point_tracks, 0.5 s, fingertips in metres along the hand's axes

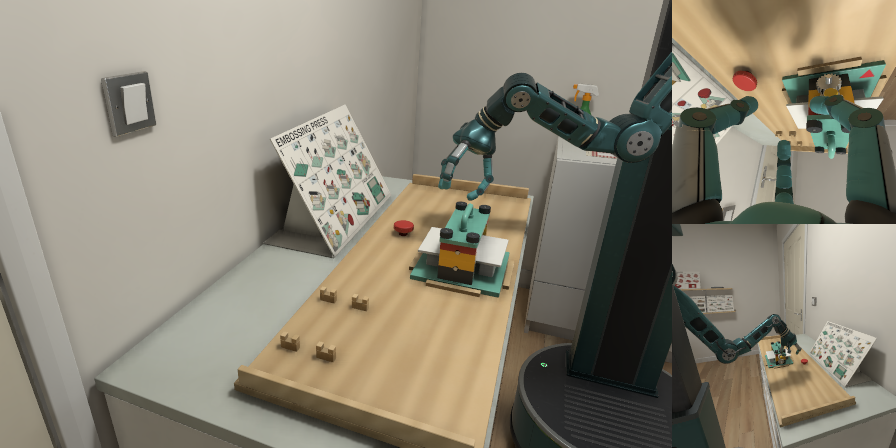R 271 -85 1094, -40 91 10, 37 25 -89, 68, tips 0 -42 152, 37 21 152, -37 21 153. Base. Camera 528, -1 -91 -42
0: (475.4, 137.2, 1.083)
1: (442.3, 182.4, 1.134)
2: (464.9, 189.5, 1.055)
3 thumb: (0.000, -0.042, 0.152)
4 index: (0.037, 0.021, 0.152)
5 middle: (-0.037, 0.021, 0.153)
base: (0.000, 0.000, 0.000)

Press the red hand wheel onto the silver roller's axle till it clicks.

0: (467.5, 142.1, 1.074)
1: (428.0, 181.0, 1.134)
2: (454.9, 197.6, 1.074)
4 index: (0.036, 0.022, 0.152)
5 middle: (-0.036, 0.022, 0.153)
